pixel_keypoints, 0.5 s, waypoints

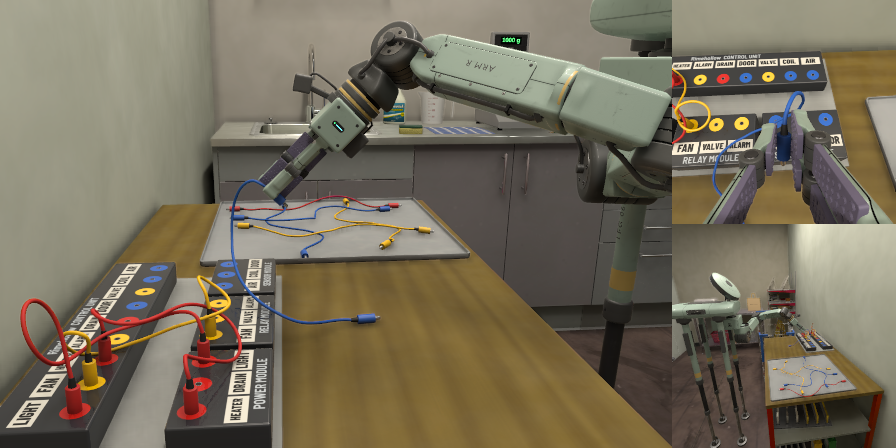R -83 -55 830, -70 69 17, -3 -27 96, 12. Base. Camera 357, 0 -96 -27

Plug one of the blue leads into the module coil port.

R458438579403527566402519558 B500500500
